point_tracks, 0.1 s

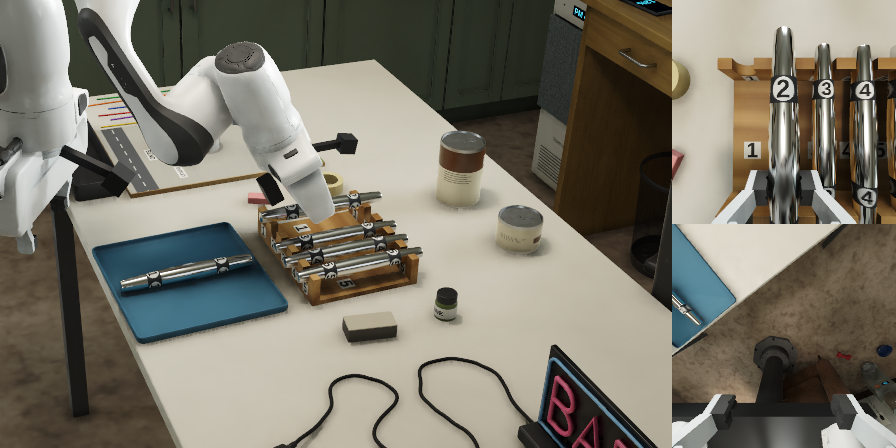R -334 -4 1280, -5 86 51, -17 50 -85, 80. L -42 -27 1708, 32 72 62, 41 49 -77, 24. Camera 924, 5 -86 -51
0: (33.3, 124.5, 1.219)
1: (59.5, 198.5, 1.323)
2: (25.3, 241.7, 1.238)
10: (279.5, 145.6, 1.634)
11: (312.9, 212.2, 1.691)
12: (301.7, 198.5, 1.725)

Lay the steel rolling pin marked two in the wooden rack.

10: (278.6, 154.2, 1.641)
11: (308.2, 216.9, 1.707)
12: (303.2, 210.7, 1.722)
